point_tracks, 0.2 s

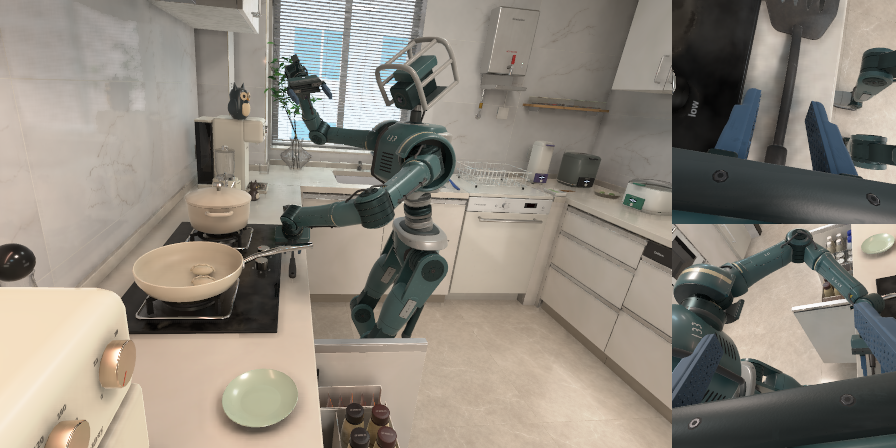R -77 -433 1271, 39 68 -62, -92 25 -29, 110. L -152 90 1286, -11 52 84, 99 3 12, 39. Camera 1418, 7 -94 -34
0: (301.0, 81.4, 1.346)
1: (330.0, 94.0, 1.290)
2: (294.4, 99.7, 1.251)
10: (291.7, 231.3, 1.185)
11: (299.7, 249.0, 1.289)
12: (282.7, 248.6, 1.282)

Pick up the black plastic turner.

0: (301.0, 81.4, 1.345)
1: (330.0, 93.9, 1.290)
2: (294.4, 99.7, 1.251)
10: (292.0, 233.1, 1.187)
11: (299.9, 250.6, 1.291)
12: (282.9, 250.2, 1.285)
